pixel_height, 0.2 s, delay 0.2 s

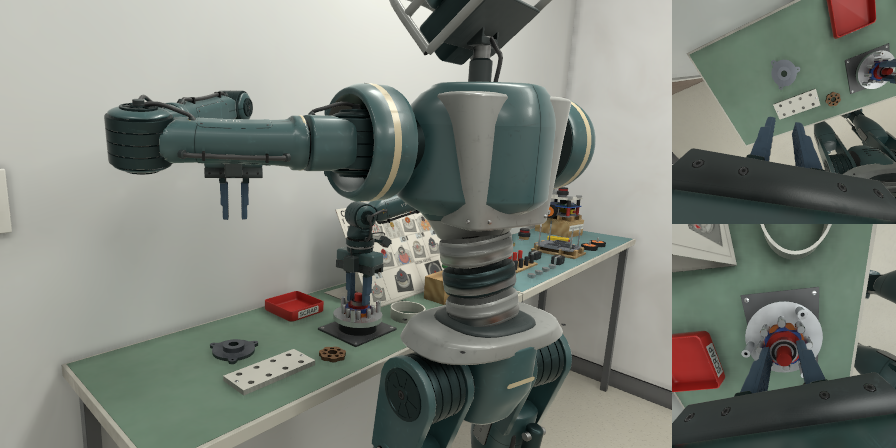R 65 419 1145, 1 100 -1, 78 -1 -62, 35. L -200 179 966, 0 100 0, 99 0 17, 25. Base. Camera 503, 0 20 98, 100 -2 0

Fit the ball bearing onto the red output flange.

R357297083500500500515 L234212324
